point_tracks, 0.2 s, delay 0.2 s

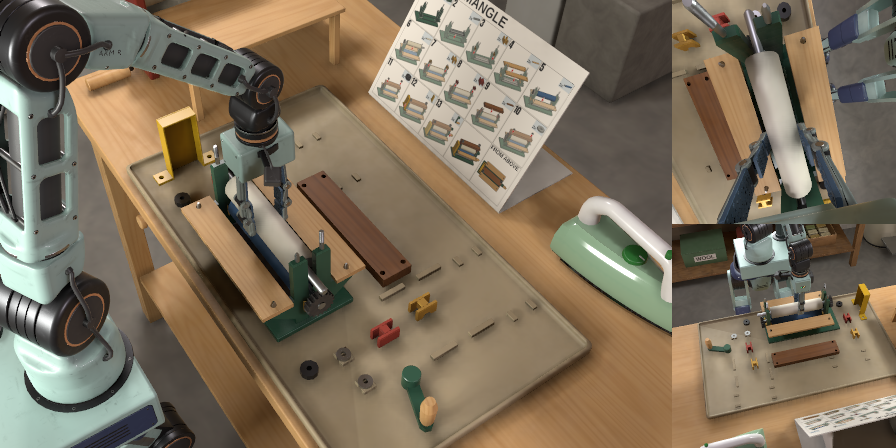R -116 -15 1311, 0 66 75, -83 42 -37, 47. Base. Camera 1112, 0 -66 -75
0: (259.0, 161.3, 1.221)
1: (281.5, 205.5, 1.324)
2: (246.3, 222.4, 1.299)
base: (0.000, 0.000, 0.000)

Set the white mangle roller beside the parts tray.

0: (257.7, 148.6, 1.201)
1: (278.3, 195.7, 1.302)
2: (247.5, 210.3, 1.281)
